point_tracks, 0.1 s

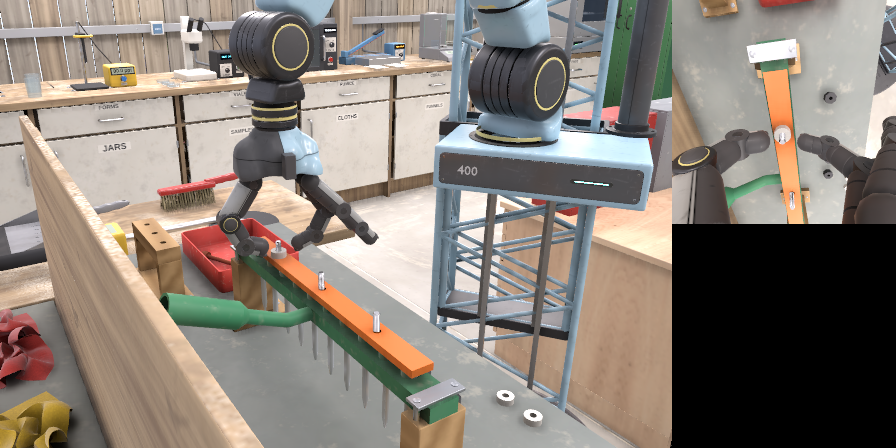R -78 36 848, 1 93 36, 93 -14 34, 32, tips 0 -29 158, 30 124 158, 0 27 161, -30 124 157. Camera 495, -1 -93 -36
0: (275.9, 166.1, 0.805)
1: (261.5, 251.0, 0.839)
2: (297.2, 245.4, 0.857)
3: (0.000, -0.029, 0.158)
4: (0.030, 0.124, 0.158)
5: (0.000, 0.027, 0.161)
6: (-0.030, 0.124, 0.157)

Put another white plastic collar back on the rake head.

0: (276.1, 155.9, 0.800)
1: (261.4, 241.8, 0.834)
2: (297.6, 236.3, 0.852)
3: (0.000, -0.030, 0.158)
4: (0.030, 0.124, 0.157)
6: (-0.030, 0.125, 0.157)
